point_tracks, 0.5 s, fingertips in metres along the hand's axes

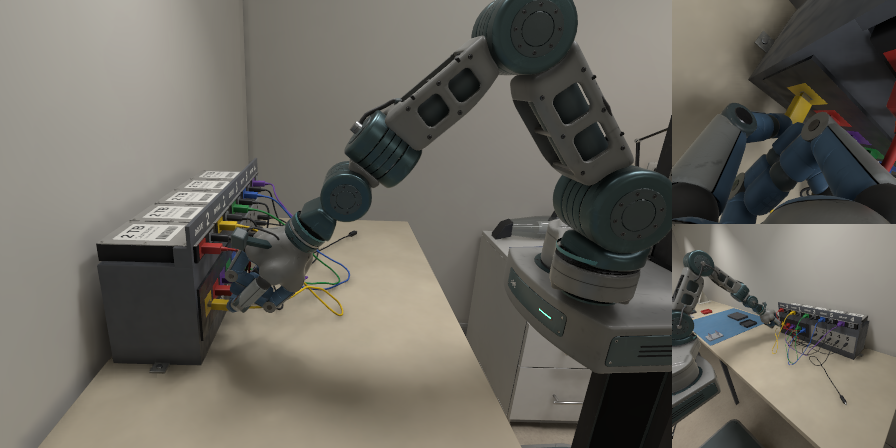R -161 126 669, -67 66 34, 9 -38 92, 0, tips 0 -3 153, -23 0 95, 0 15 157, 16 0 125. Base. Camera 434, 3 -94 -33
0: (281.7, 254.4, 0.629)
1: (232.3, 305.6, 0.660)
2: (236.2, 298.7, 0.678)
3 thumb: (0.000, -0.003, 0.153)
4 index: (-0.023, 0.000, 0.095)
5 middle: (0.000, 0.015, 0.157)
6 ring: (0.016, 0.000, 0.125)
base: (0.000, 0.000, 0.000)

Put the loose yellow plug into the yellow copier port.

0: (273.4, 253.3, 0.630)
1: (223.3, 303.9, 0.660)
2: (227.4, 297.1, 0.678)
3 thumb: (0.000, 0.012, 0.143)
4 index: (-0.023, 0.000, 0.098)
5 middle: (0.000, -0.009, 0.143)
6 ring: (0.020, 0.000, 0.120)
